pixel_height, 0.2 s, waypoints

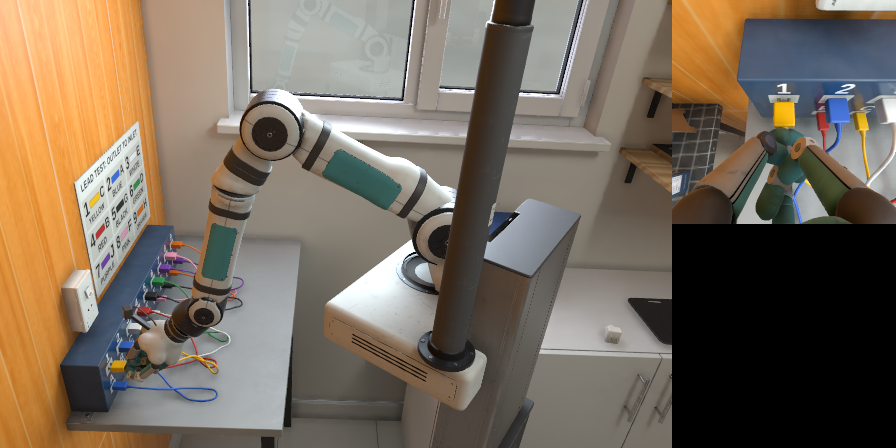R -400 852 870, -71 71 0, 57 57 59, 10, tips 0 24 108, -23 9 81, 6 4 138, 4 -8 128, -6 -4 139. Base. Camera 944, 3 48 88, 100 -5 0

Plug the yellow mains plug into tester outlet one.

R125366094500500501509t500504492i503498512m487486485r504496494l517508485 B500500500
